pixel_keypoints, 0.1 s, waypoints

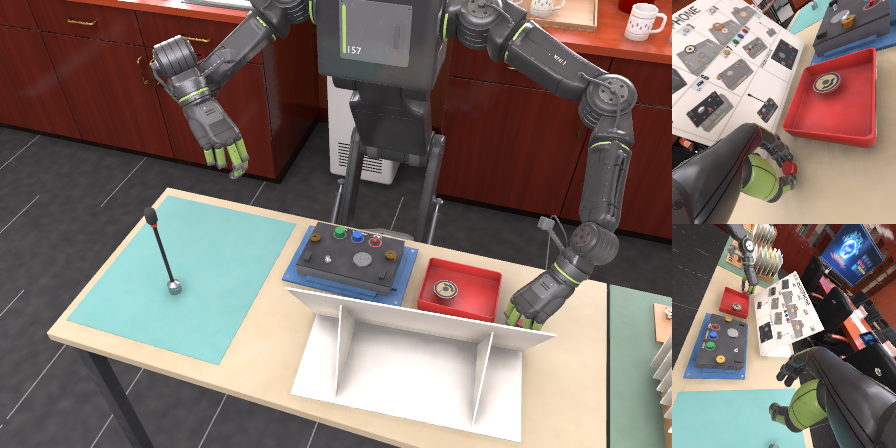R -209 -116 1142, 2 72 70, 66 51 -55, 31, tips 15 24 124, 24 70 125, 6 70 125, -10 40 66, -21 40 59. L 379 200 1181, 2 72 70, 90 -32 31, 15, tips 15 -31 125, 24 -62 126, 7 -61 126, -10 -40 63, -21 -39 57. Base. Camera 1789, -2 -72 -69

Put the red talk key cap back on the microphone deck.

R384333500387402500401420500t500500500i500499500m500499500l499500499 L697582492688637491681643495t501489497i499505498m500505498r500500497l500500498 B500500500
